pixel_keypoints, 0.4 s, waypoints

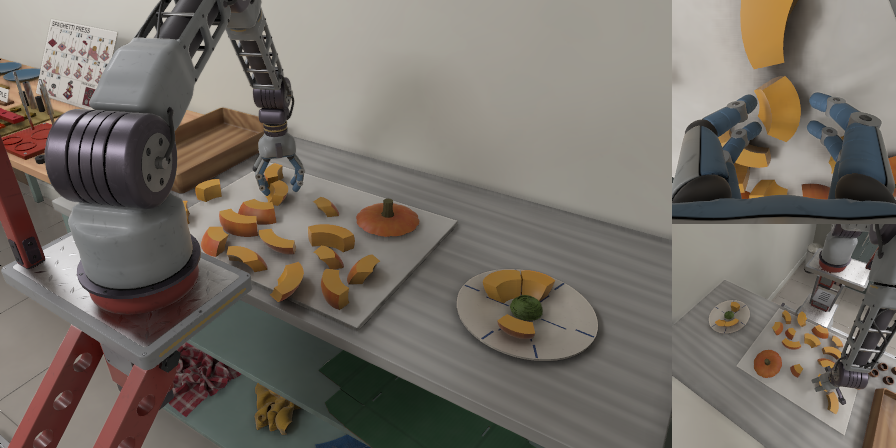R -146 -102 1471, 2 85 53, 98 -13 17, 58, tips 18 -37 146, 18 37 147, -18 36 146, -18 -37 146. Base. Camera 751, -2 -84 -54

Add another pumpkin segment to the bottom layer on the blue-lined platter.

R439384503431449504454444502t500508500i500492500m500492500r500508500
